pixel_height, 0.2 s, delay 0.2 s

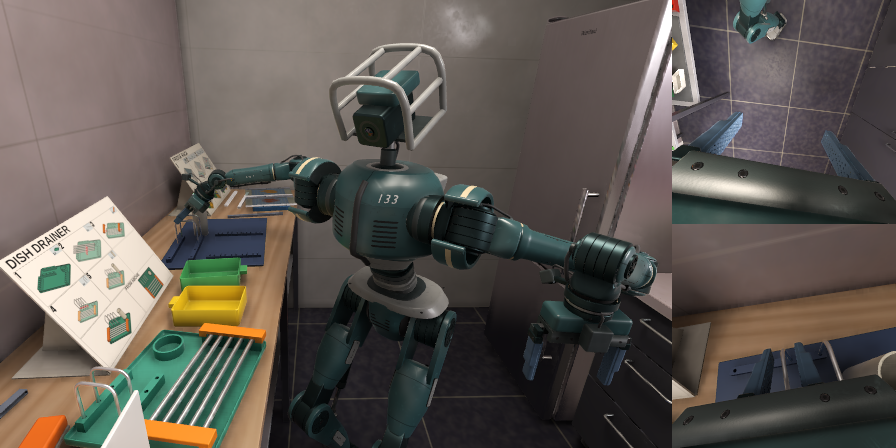R -560 483 1287, -71 70 -9, -15 -2 99, 30. L 389 432 484, 0 100 0, 100 0 -6, 110. Base. Camera 604, 1 35 93, 100 -3 0

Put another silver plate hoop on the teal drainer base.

R176226088502500500500 L566372172 B500500500
